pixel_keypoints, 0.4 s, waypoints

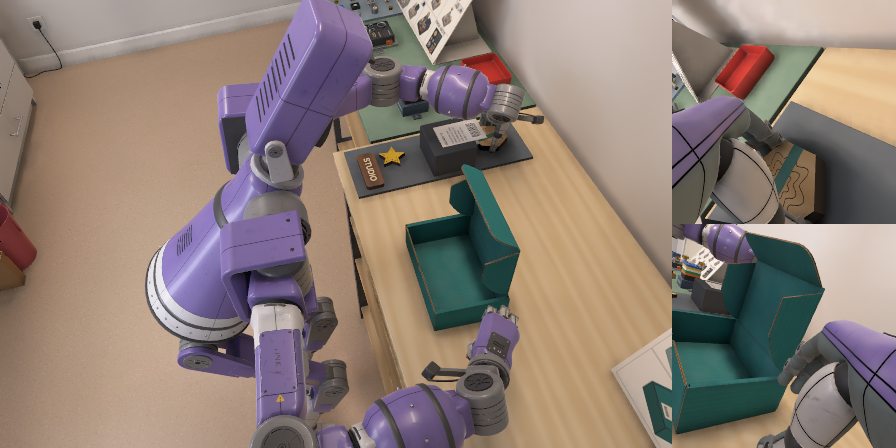R 263 202 1006, 7 21 98, 49 -86 15, 52, tips 15 13 125, 21 80 125, 4 80 125, -12 82 122. L 409 -227 1448, -2 61 79, -18 77 -61, 74, tips 16 -7 125, 21 -97 127, 4 -93 126, -13 -94 122. Base. Camera 1898, -10 -63 -77

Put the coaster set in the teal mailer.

R656662500635688500650640500t500501500i500499500m500500500r500500500 L668308492656379496656348490t499485500i500505501m501510499r500504500 B500500500
